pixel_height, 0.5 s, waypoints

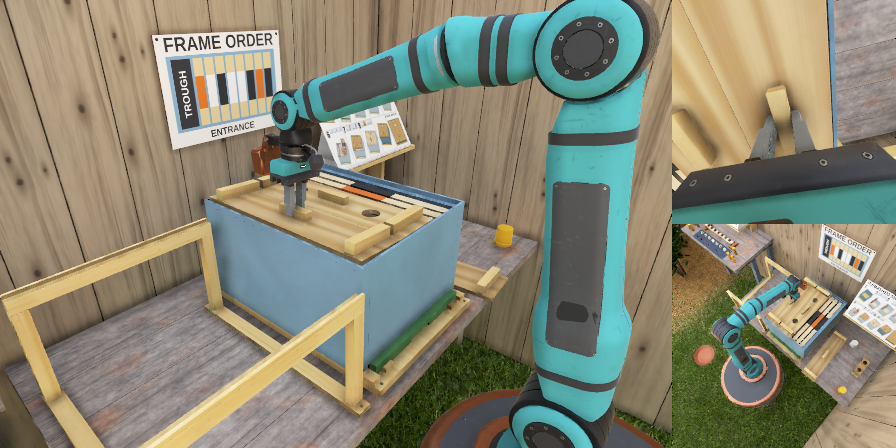R -99 400 904, -5 100 -4, -66 -7 -75, 22. Base. Camera 716, -1 44 90, 100 1 0

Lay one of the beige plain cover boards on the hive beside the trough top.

R294210311505500495512 B500500500
